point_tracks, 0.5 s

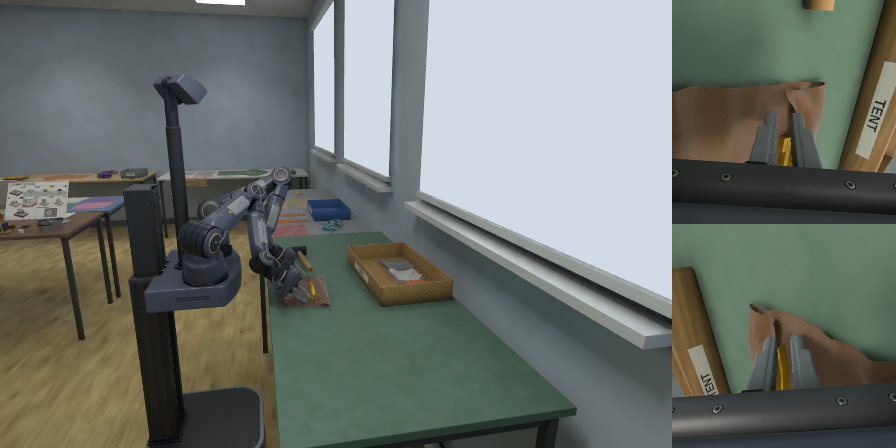R -114 280 1544, 70 64 31, -68 73 4, 13. L -152 221 1774, 70 64 31, 69 -72 -4, 13. Base. Camera 688, 0 -97 -25
0: (281.4, 278.0, 1.506)
1: (307.9, 293.7, 1.543)
2: (302.1, 299.9, 1.544)
10: (279.9, 256.7, 1.736)
11: (302.8, 271.1, 1.773)
12: (297.7, 276.4, 1.774)
base: (0.000, 0.000, 0.000)

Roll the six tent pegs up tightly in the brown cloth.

0: (282.2, 273.7, 1.502)
1: (307.3, 291.7, 1.539)
2: (299.8, 298.2, 1.540)
10: (280.4, 253.1, 1.733)
11: (302.2, 269.2, 1.770)
12: (295.7, 274.9, 1.771)
